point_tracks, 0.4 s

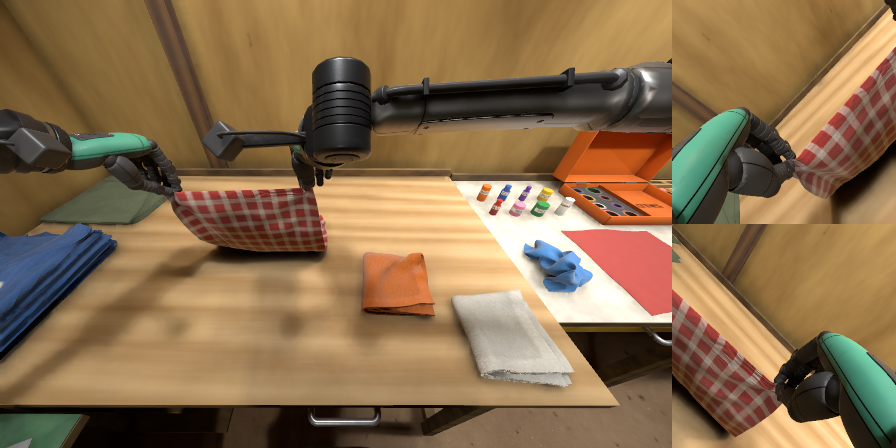R -54 -68 401, -8 54 84, -28 -82 50, 0, tips 15 48 120, 19 58 125, 3 55 124, -12 52 122, -27 54 109. L -302 -61 401, 8 55 83, -31 81 -50, 0, tips 16 -46 122, 21 -58 127, 3 -52 124, -13 -47 121, -27 -50 109. Base. Head 0 32. Camera 1262, 0 -75 -66
0: (302.0, 124.1, 0.300)
1: (306.2, 189.3, 0.396)
2: (303.8, 181.1, 0.406)
3: (0.015, 0.048, 0.120)
4: (0.019, 0.058, 0.125)
5: (0.003, 0.055, 0.124)
6: (-0.012, 0.052, 0.122)
7: (-0.027, 0.054, 0.109)
10: (103.4, 129.0, 0.301)
11: (162.7, 193.3, 0.396)
12: (170.3, 185.2, 0.406)
13: (0.016, -0.046, 0.122)
14: (0.021, -0.058, 0.127)
15: (0.003, -0.052, 0.124)
16: (-0.013, -0.047, 0.121)
17: (-0.027, -0.050, 0.109)
base: (0.000, 0.000, 0.000)
head: (0.001, 0.551)

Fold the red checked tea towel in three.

0: (301.2, 145.6, 0.301)
1: (306.1, 208.5, 0.392)
2: (303.5, 200.2, 0.403)
3: (0.019, 0.069, 0.109)
4: (0.020, 0.039, 0.117)
5: (0.004, 0.049, 0.121)
6: (-0.012, 0.053, 0.122)
10: (106.2, 149.8, 0.303)
11: (160.8, 212.5, 0.392)
12: (169.6, 204.4, 0.403)
13: (0.020, -0.072, 0.108)
14: (0.020, -0.033, 0.116)
15: (0.005, -0.045, 0.121)
head: (0.000, 0.553)
